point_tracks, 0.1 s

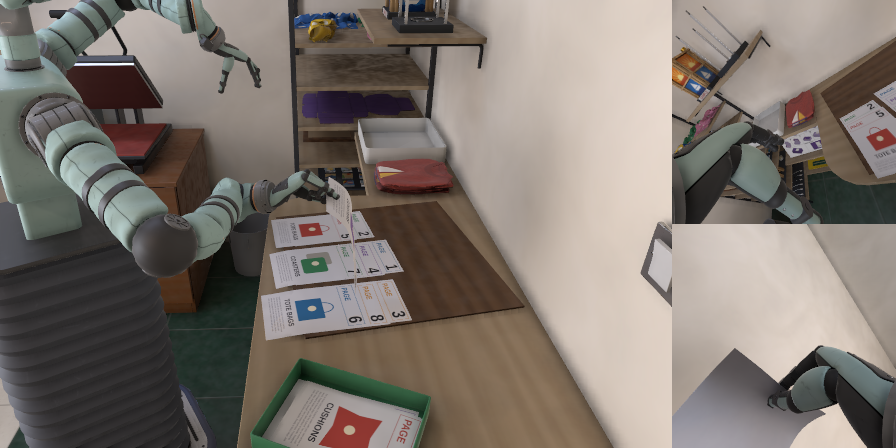R -7 -50 1017, 91 38 15, 38 -65 -66, 0, tips 12 33 106, 14 44 106, 5 37 59. L -241 -345 1332, 0 87 49, -84 27 -47, 81, tips 13 10 103, 18 -89 104, 3 -90 105. Base. Camera 722, 0 -87 -49
0: (273.3, 172.0, 0.999)
1: (329.6, 200.3, 1.024)
2: (333.5, 193.2, 1.011)
3: (0.012, 0.033, 0.106)
4: (0.014, 0.044, 0.106)
5: (0.005, 0.037, 0.059)
10: (234.4, 35.8, 1.273)
11: (220.0, 88.6, 1.309)
12: (257.1, 82.8, 1.356)
13: (0.013, 0.010, 0.103)
14: (0.018, -0.089, 0.104)
15: (0.003, -0.090, 0.105)
base: (0.000, 0.000, 0.000)

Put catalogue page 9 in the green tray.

0: (276.5, 185.3, 0.948)
1: (335.0, 217.1, 0.967)
2: (339.1, 210.0, 0.954)
3: (0.013, 0.039, 0.104)
4: (0.014, 0.038, 0.104)
5: (0.005, 0.037, 0.058)
10: (234.5, 35.9, 1.274)
11: (220.1, 88.8, 1.309)
12: (257.1, 82.9, 1.357)
